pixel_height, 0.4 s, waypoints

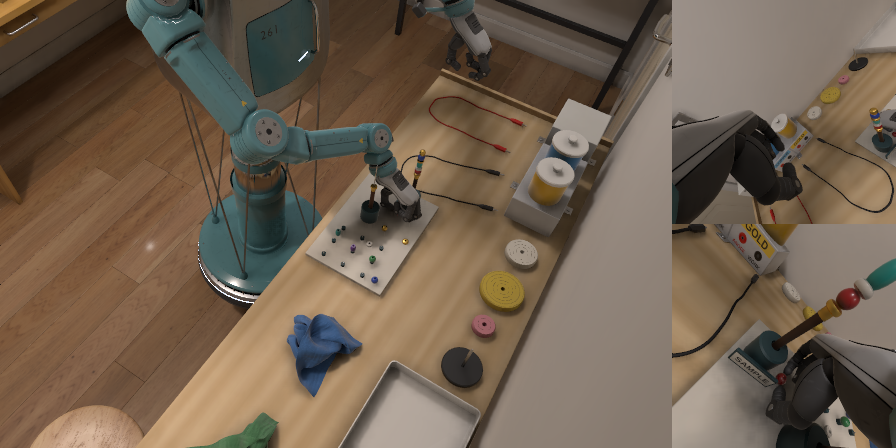R 207 1121 848, -7 99 -8, 79 1 -61, 12, tips 17 28 107, 17 66 108, 7 43 74. L 329 829 1029, 0 100 0, -75 0 66, 12, tips 17 -28 107, 18 -66 108, 6 -43 74. Base. Camera 1133, 4 81 59, 100 -5 0

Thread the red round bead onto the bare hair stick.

R396215011500500500494t500505500i500495500m500500499 L463073304t499500499i500500500m500500500 B500500500
